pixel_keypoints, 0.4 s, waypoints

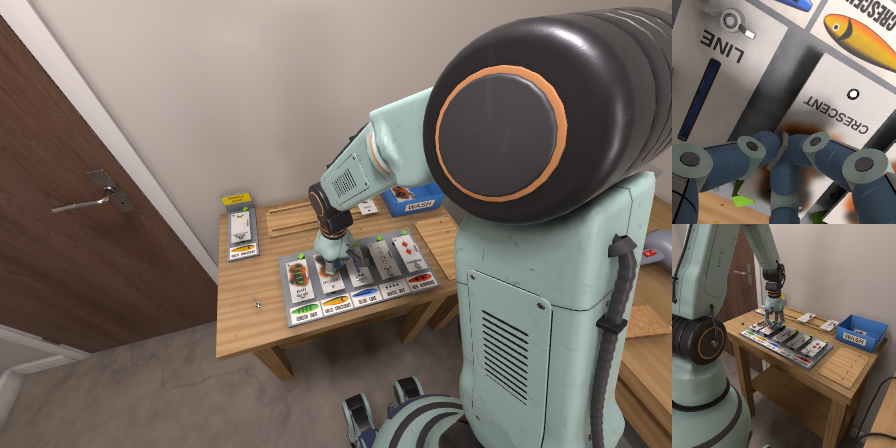R -5 110 665, 0 64 77, -96 21 -17, 1, tips 0 -11 146, 6 4 146, -6 4 145. Base. Head -16 50. Camera 621, 0 -64 -77

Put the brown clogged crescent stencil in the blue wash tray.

R497501442500544449496546451t500513493i486491490m515491490 B500500500 E499499
